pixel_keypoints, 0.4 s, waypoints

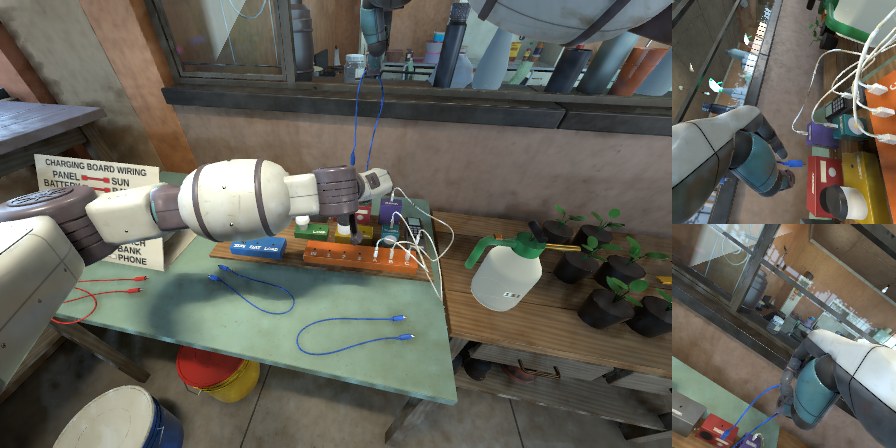R 75 -313 495, 4 52 85, 13 -85 52, 0, tips 24 48 134, 28 64 136, 9 55 80. L 75 -81 679, -15 6 99, -87 47 -16, 11, tips 22 -36 153, 23 -80 155, 9 -54 93. Base. Camera 586, 0 -75 -66

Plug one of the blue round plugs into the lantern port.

R542152500t501505498i501496498m500500500 L541440501523457503530451500t500491500i501508500m500500500 B500500500
